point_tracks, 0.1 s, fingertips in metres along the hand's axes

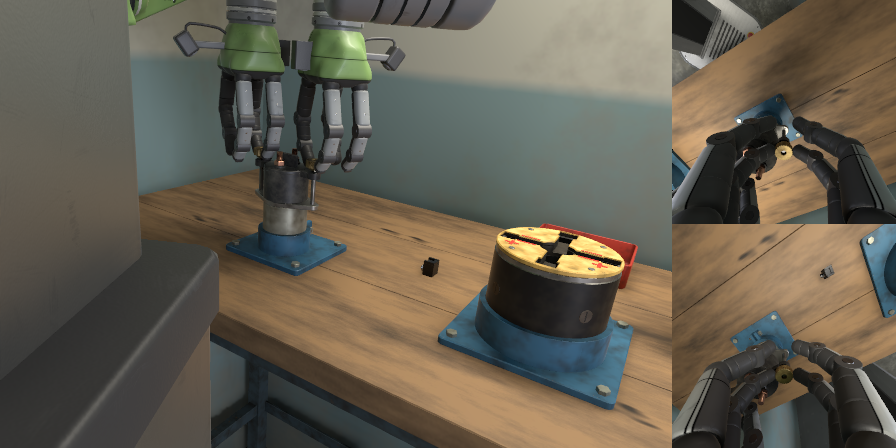R -9 -82 634, -7 94 33, 44 33 -83, 17, tips 19 -16 147, 18 16 147, -18 17 147, -18 -18 147. L -113 -100 662, -8 94 33, -44 -33 83, 17, tips 18 17 147, 18 -16 147, -18 -18 147, -18 18 147. Camera 274, 7 -94 -34
0: (334.6, 55.3, 0.594)
1: (321.3, 153.6, 0.650)
2: (334.0, 160.2, 0.619)
3 thumb: (0.019, -0.016, 0.147)
4 index: (0.018, 0.016, 0.147)
5 middle: (-0.018, 0.017, 0.147)
6 ring: (-0.018, -0.018, 0.147)
10: (249.9, 48.6, 0.622)
11: (243.8, 143.3, 0.678)
12: (252.3, 149.1, 0.647)
13 thumb: (0.018, 0.017, 0.147)
14 index: (0.018, -0.016, 0.147)
15 middle: (-0.018, -0.018, 0.147)
16 ring: (-0.018, 0.018, 0.147)

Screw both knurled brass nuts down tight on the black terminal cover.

0: (335.2, 55.0, 0.594)
1: (323.1, 153.8, 0.647)
2: (333.1, 159.6, 0.620)
3 thumb: (0.019, -0.015, 0.146)
4 index: (0.018, 0.013, 0.146)
5 middle: (-0.018, 0.014, 0.146)
6 ring: (-0.018, -0.015, 0.146)
10: (250.0, 48.2, 0.624)
11: (244.8, 143.2, 0.677)
12: (251.2, 148.2, 0.650)
13 thumb: (0.018, 0.016, 0.147)
14 index: (0.018, -0.013, 0.147)
15 middle: (-0.018, -0.017, 0.147)
16 ring: (-0.018, 0.017, 0.147)
